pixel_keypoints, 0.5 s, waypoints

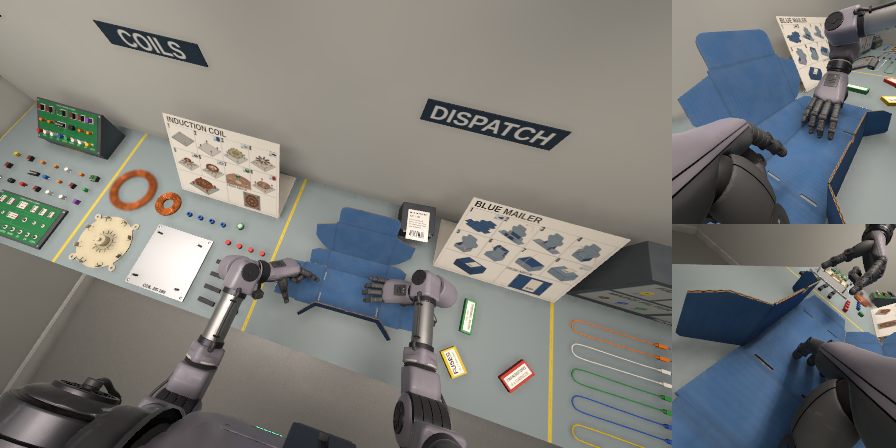R 185 266 897, 1 39 92, -99 -12 6, 96, tips 15 -38 106, 29 131 105, 5 136 103, -19 132 103, -45 124 83. L -111 203 814, 33 71 62, -78 57 -24, 69, tips 15 10 124, 26 -104 125, 5 -44 75, -11 -40 66, -27 -38 60. Base. Camera 1788, 0 -36 -93

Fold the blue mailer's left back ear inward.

R555605515567618506535611516t498501500i500499502m500481512r500501499l500501498 L438520582440578531462552567t500502499i500499500m500500500r500500500l500500500 B500500500
